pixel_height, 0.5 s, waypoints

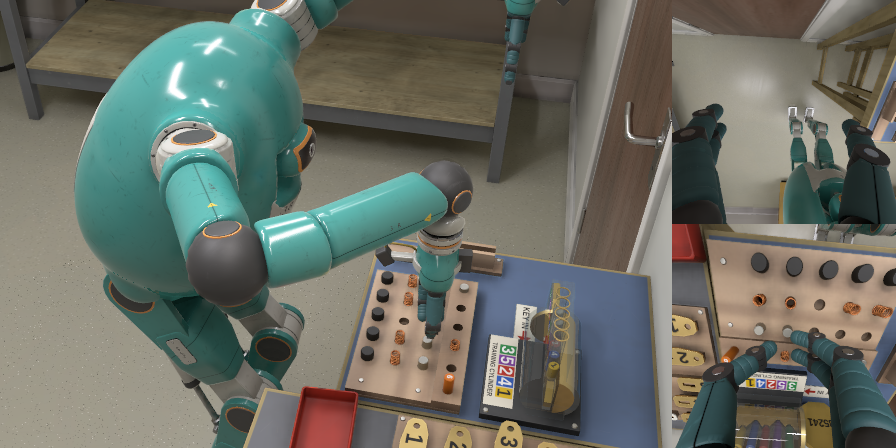R 140 916 863, 0 100 -2, 8 2 100, 15, tips 0 -16 146, 12 15 147, -12 15 147. L 315 771 1367, 0 100 0, -22 0 -98, 126, tips 0 75 145, 12 -74 147, -12 -74 147. Base. Camera 974, 0 65 76, 100 0 0

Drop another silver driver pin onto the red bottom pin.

R427333028500500500501t500500500i500500500m500500500 L512053203
